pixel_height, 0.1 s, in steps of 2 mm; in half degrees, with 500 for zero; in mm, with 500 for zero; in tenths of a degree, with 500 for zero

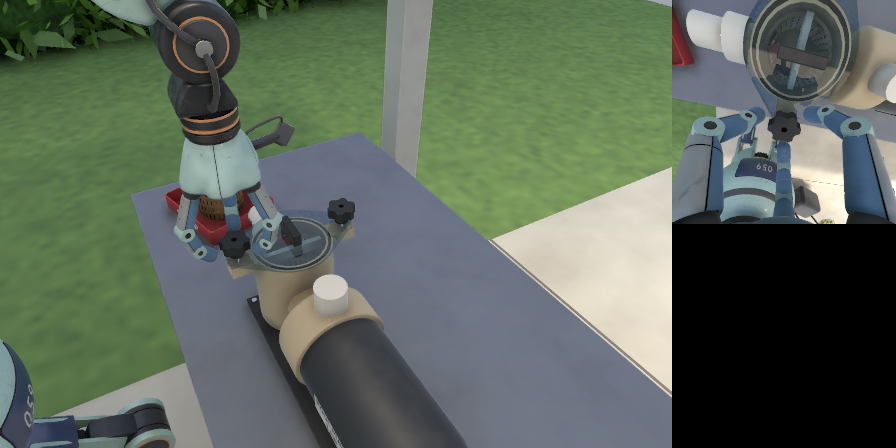R -135 399 465, 0 100 0, 19 0 -98, 51, tips 0 -33 147, 29 17 147, -29 16 147. Base. Camera 1248, -1 63 78, 100 2 0

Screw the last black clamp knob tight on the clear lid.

R233238425500440500499t500500500i500500500m500500500 B500500500
